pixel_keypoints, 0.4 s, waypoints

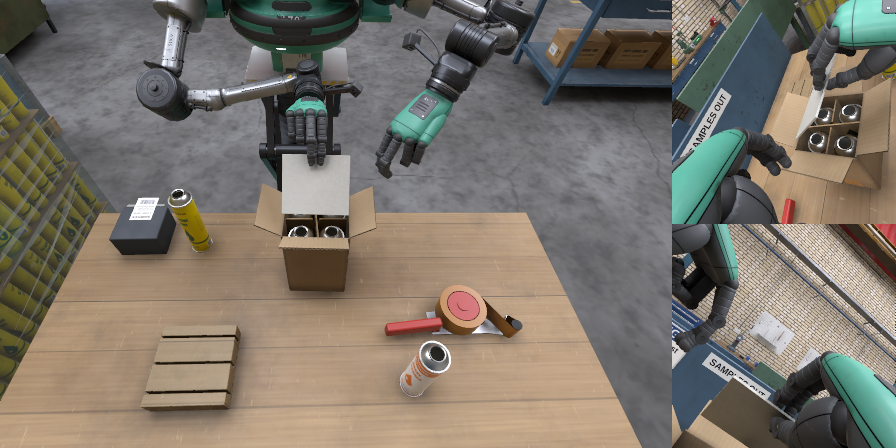R -38 -126 652, 0 100 3, 4 3 -100, 0, tips 15 40 124, 23 54 125, 6 53 125, -10 43 56, -22 42 51. L 120 -121 645, -4 62 79, 74 -51 44, 57, tips 15 -11 125, 24 -83 126, 6 -83 125, -10 -40 66, -22 -39 60. Base. Camera 784, 3 -62 -78

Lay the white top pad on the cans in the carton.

R480337539479426531479424532t501513495i499494498m500493497r500500500l501499501 L574322500575391502547419498t500501500i500500500m500499500r500499500l500500500 B500500500
